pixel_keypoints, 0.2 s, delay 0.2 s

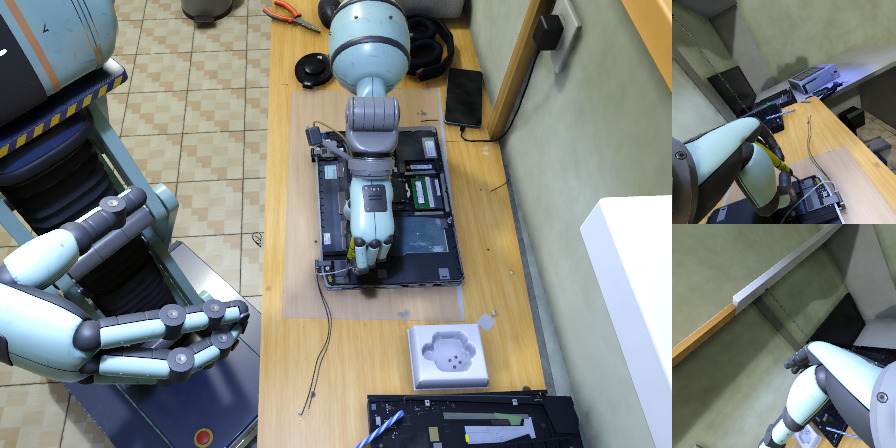R -107 22 369, 68 -37 63, 67 67 -34, 96, tips 15 -12 123, 21 106 124, 4 106 125, -13 107 122. L 26 53 846, -16 66 74, -19 -75 63, 6, tips 18 -32 106, 18 -62 108, 6 -43 74, -10 -40 66. Camera 814, 1 -55 -84

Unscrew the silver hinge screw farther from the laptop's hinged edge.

R151684500 L536484488517546494515562497t500500500i500500500m500500500r500500500
